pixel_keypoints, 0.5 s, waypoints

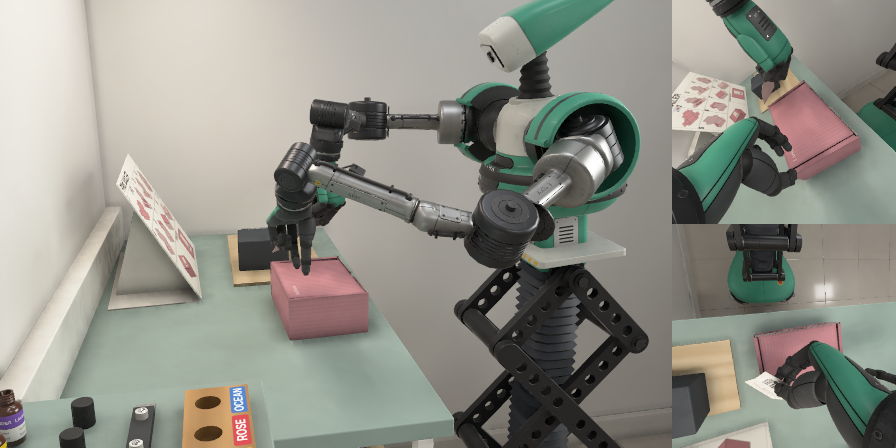R -56 -18 1374, -59 60 55, 60 78 -20, 0, tips 15 41 124, 24 52 125, 6 52 125, -10 43 56, -22 42 51. L -59 71 1194, 7 96 26, 24 23 -94, 26, tips 15 -26 124, 24 -67 125, 6 -68 125, -10 -40 66, -21 -39 60. Base. Camera 1377, -1 -97 -25

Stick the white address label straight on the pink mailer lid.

R523432511478491468486500475t502512496i499495498m499494497r500500500l501499501 L461460500469563498464551502t500500500i500500500m500500500r500500500l500500500 B500500500
